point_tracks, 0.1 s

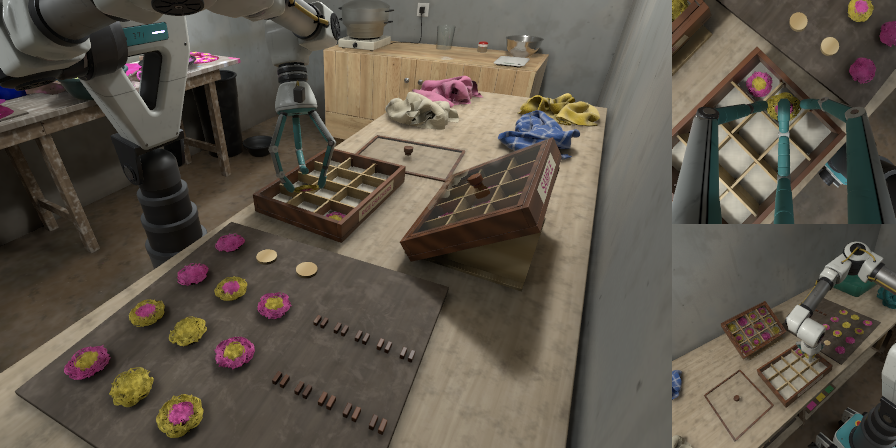R -66 -85 837, 10 98 18, -94 3 34, 54, tips 0 -35 200, 32 17 200, 27 -15 166. Base. Camera 472, -1 -83 -56
0: (297.2, 124.5, 0.815)
1: (320.3, 181.7, 0.825)
2: (287.9, 183.9, 0.850)
3: (0.000, -0.035, 0.200)
4: (0.032, 0.017, 0.200)
5: (0.027, -0.015, 0.166)
base: (0.000, 0.000, 0.000)

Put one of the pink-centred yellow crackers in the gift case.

0: (297.8, 133.6, 0.827)
1: (317.3, 190.0, 0.839)
2: (291.8, 191.7, 0.859)
3: (0.000, -0.029, 0.199)
4: (0.026, 0.010, 0.199)
5: (0.027, -0.016, 0.166)
